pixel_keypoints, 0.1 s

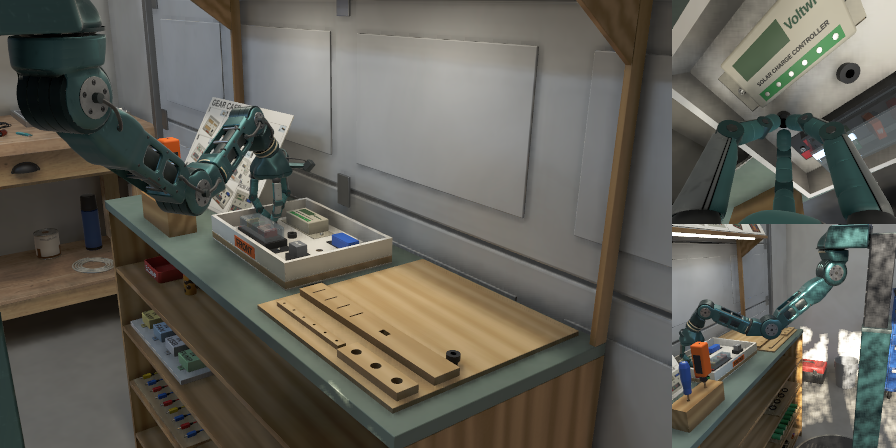R -151 -24 1613, 1 95 32, -60 26 -75, 9, tips 0 -14 152, 10 6 153, -12 7 153. Base. Camera 1389, -1 -95 -32

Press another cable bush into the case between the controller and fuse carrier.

R434414501439485499433489503t500504500i495497500m505497500 B500500500
